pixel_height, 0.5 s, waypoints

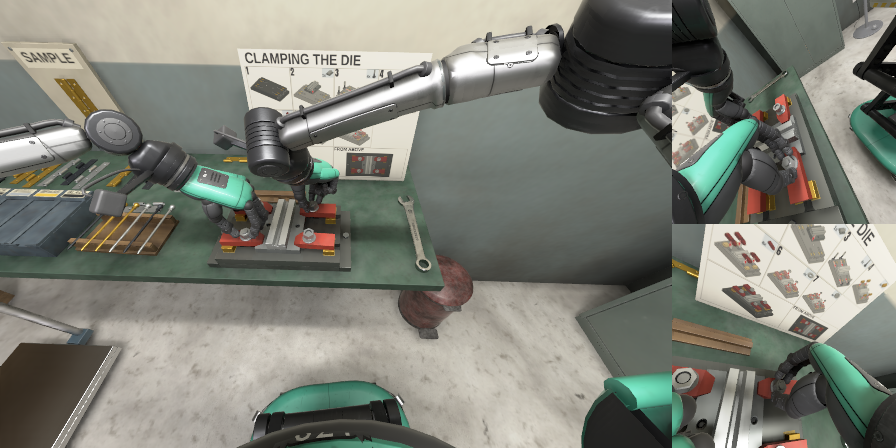R -48 343 352, 0 100 0, 45 0 90, 17, tips 17 30 125, 24 61 126, 7 63 126, -10 42 58, -22 41 53. L -173 343 271, -1 100 0, -99 0 -15, 18, tips 16 -29 125, 24 -61 125, 6 -63 126, -10 -41 60, -22 -40 54. Base. Camera 426, 1 76 65, 100 -1 0

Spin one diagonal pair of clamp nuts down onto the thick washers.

R311201084500385500509t499495500i500506499m500505499r500500504l501498504 L243230083501398500508t500504500i500494500m500496500r500500502l501501504 B500500500
